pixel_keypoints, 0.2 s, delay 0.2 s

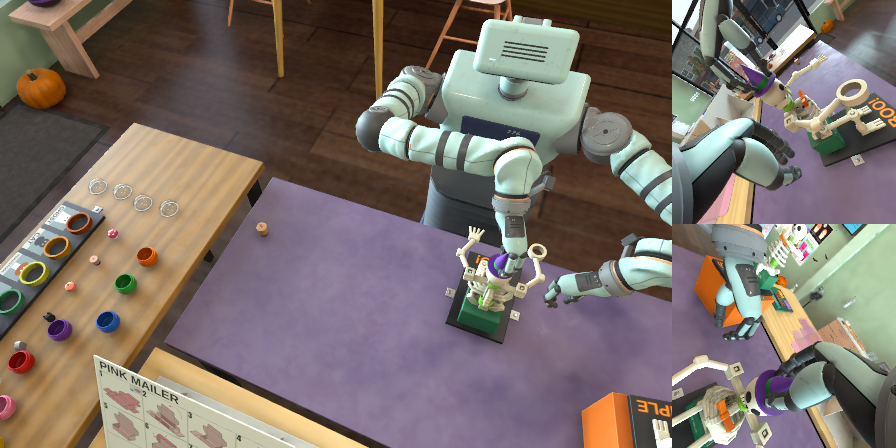R 333 73 907, 3 58 81, -3 81 -58, 23, tips 13 22 106, 19 57 107, 2 59 107. L 448 152 924, 6 57 82, 100 2 -9, 12, tips 13 -27 104, 18 -51 105, 3 -52 106. Base. Camera 1098, -7 -56 -82

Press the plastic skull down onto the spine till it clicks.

R686502501666538503670571499t500498500i500501500m500501500 L745568500733612500712611500t500500500i500500500m500500499 B500500500
